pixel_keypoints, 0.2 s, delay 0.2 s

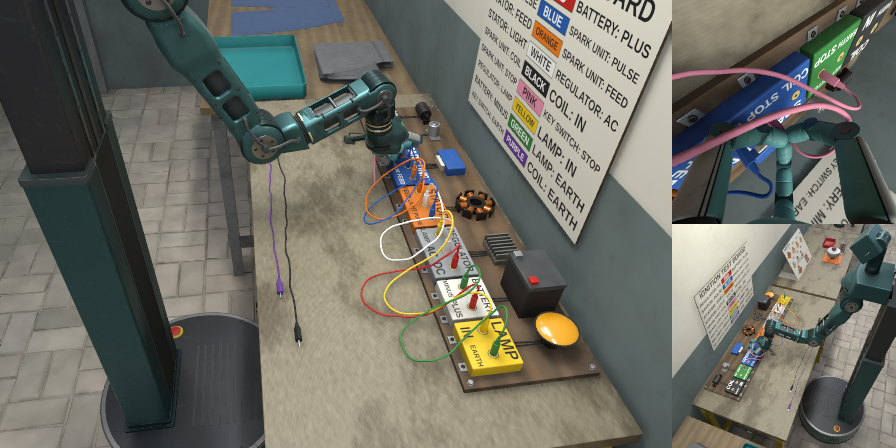R 170 -191 1302, 50 11 86, 44 -89 -14, 1, tips 0 -5 134, 9 5 138, -9 5 138. Base. Camera 755, 3 -76 -65

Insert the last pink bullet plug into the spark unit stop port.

R547365500565391500570375499t500489502i503501497m497501497 B500500500
